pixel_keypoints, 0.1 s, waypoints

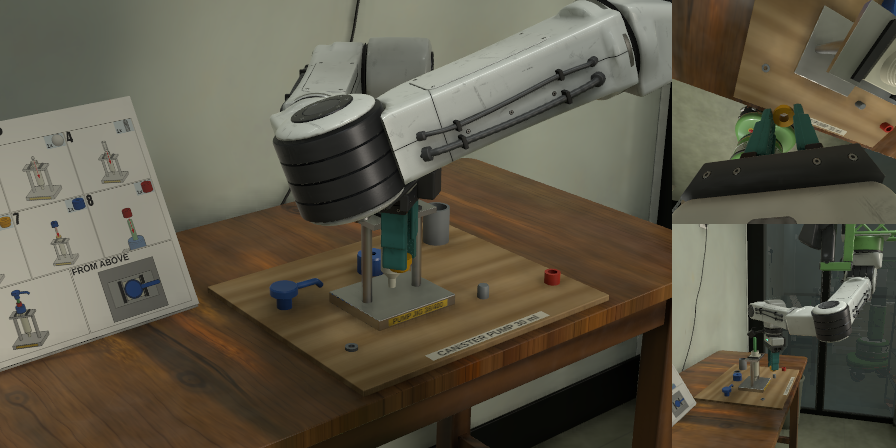R 76 35 1338, 1 93 37, 35 -36 87, 28. Base. Camera 663, -1 -93 -37

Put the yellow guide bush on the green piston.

R561306496556459498566443494 B500501500
